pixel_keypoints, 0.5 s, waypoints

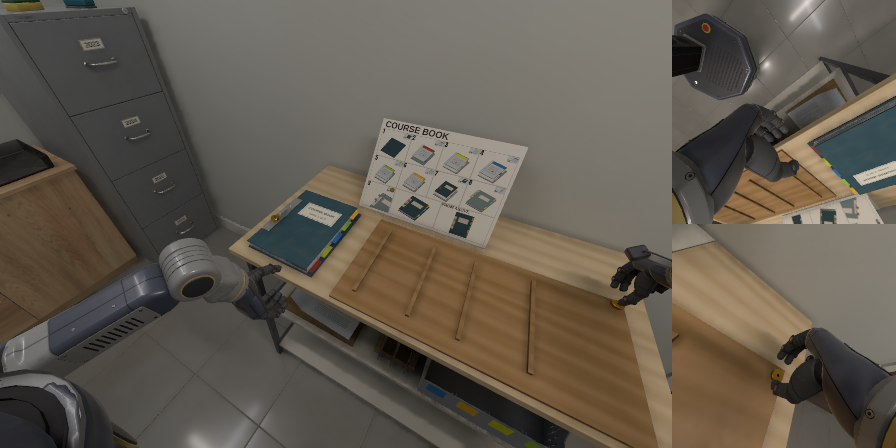R 664 160 627, -1 75 66, 51 -57 65, 34, tips 15 22 124, 24 71 125, 6 71 125, -10 40 66, -22 39 60. L -136 129 599, 49 -18 85, 17 -94 -30, 47, tips 15 -16 124, 21 -78 125, 4 -78 125, -13 -78 122, -28 -80 109. Base. Camera 596, 0 -75 -66

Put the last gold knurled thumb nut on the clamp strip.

R832555511792620507787591513t500500500i500500500r500500500l501501499 L394621500440567502437603498t500500500i500500500m500500500r500500500l500500500 B500500500
